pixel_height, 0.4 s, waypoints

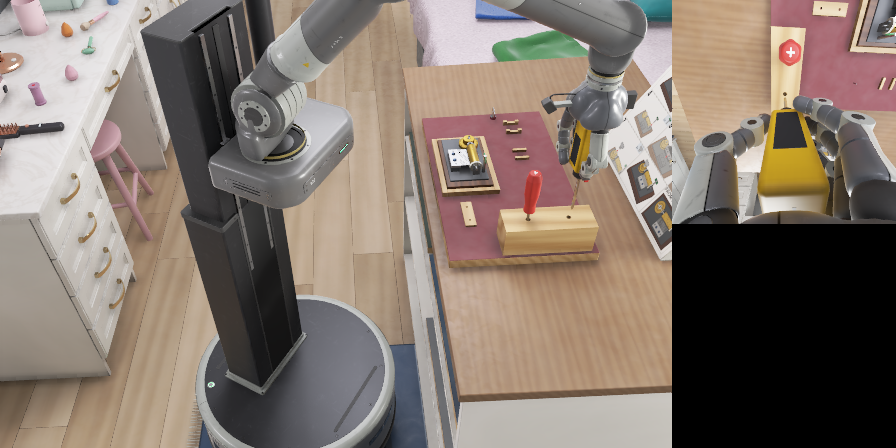R 431 818 1019, 0 100 1, -1 -1 100, 37, tips 0 -27 176, 30 20 176, 0 33 179, -30 20 176. Base. Camera 1066, -4 68 73, 100 6 0

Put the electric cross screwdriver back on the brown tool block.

R581163239499500499485t500510497i500500501m500479494r500501500 B500500500
